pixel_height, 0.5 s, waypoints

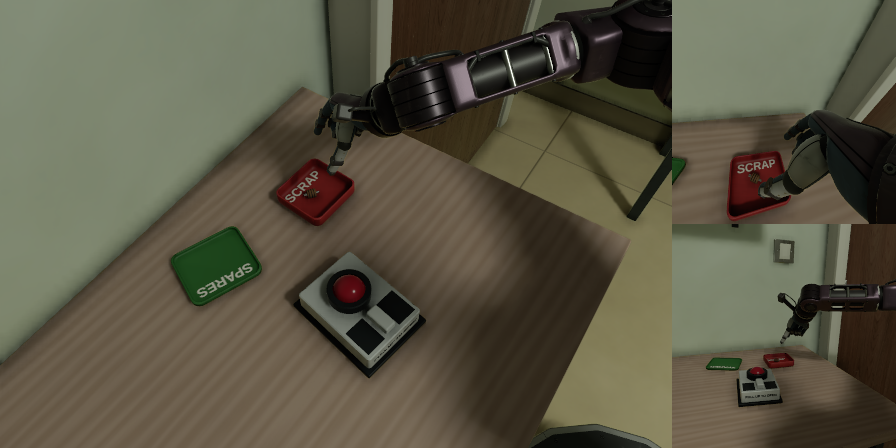R -40 567 531, -45 88 -12, -26 0 96, 44, tips 13 1 105, 12 79 106, 5 36 62, -9 34 56, -18 33 50. Base. Camera 664, -4 82 57, 100 4 0

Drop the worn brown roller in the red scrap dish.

R342122136500499500517t500488498i501509499m500500500r500500500l500500499 B500500500
